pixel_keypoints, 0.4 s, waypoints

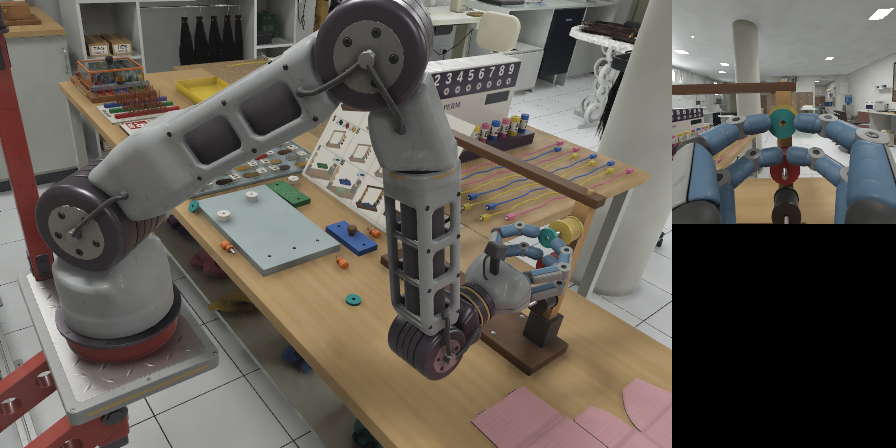R 315 31 806, 79 -49 38, 60 45 -66, 21, tips 19 -20 131, 18 18 132, -18 10 129, -18 -9 129. Base. Camera 648, 8 -86 -51

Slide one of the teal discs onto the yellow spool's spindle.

R663589510708519503723531516t500504498i500493497m500500500r500500500 B500500500
